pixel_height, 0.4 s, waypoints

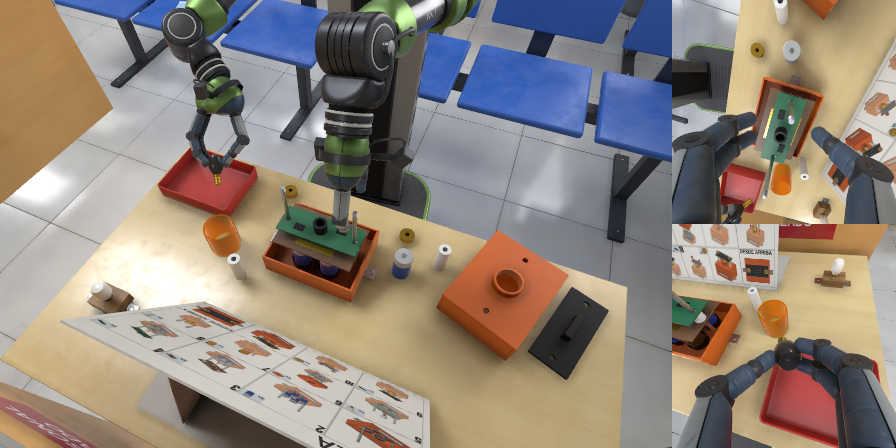R -237 576 551, -8 66 -75, -99 0 11, 17, tips 0 -15 143, 12 20 146, -12 18 145. L 11 505 387, 3 100 5, -21 6 -98, 59, tips 0 39 146, 12 -38 146, -12 -37 147. Base. Camera 693, -1 82 57, 100 2 0

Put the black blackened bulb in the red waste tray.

R206173038475501503485t500525487i500474489m500476489 L318222114502522502501t500500500i500500500m500500500 B500500500
